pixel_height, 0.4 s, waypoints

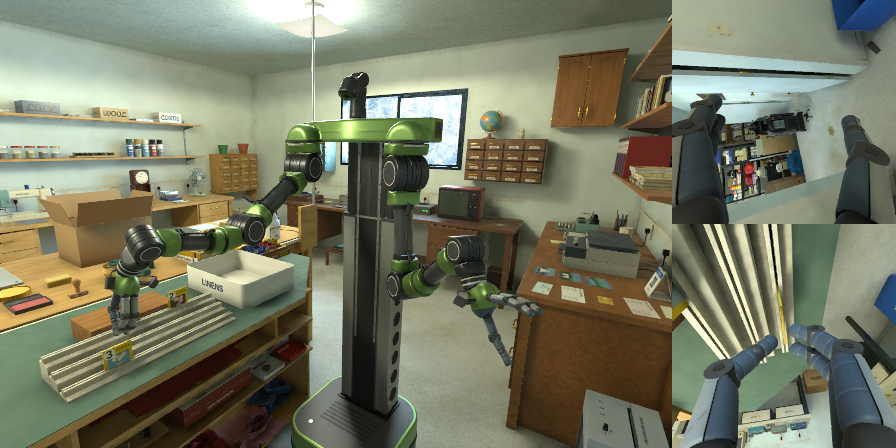R -556 465 828, -8 96 -27, 83 -9 -55, 13, tips 0 -16 145, 12 14 147, -12 14 146. L 395 392 682, 31 31 -90, -10 95 30, 126, tips 0 75 145, 12 -74 147, -12 -74 147. Base. Camera 587, 0 22 98, 100 -1 0

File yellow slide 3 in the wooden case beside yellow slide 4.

R119326123500500500499t500500500i500500500m500500500 L517334196500500500500 B516502500
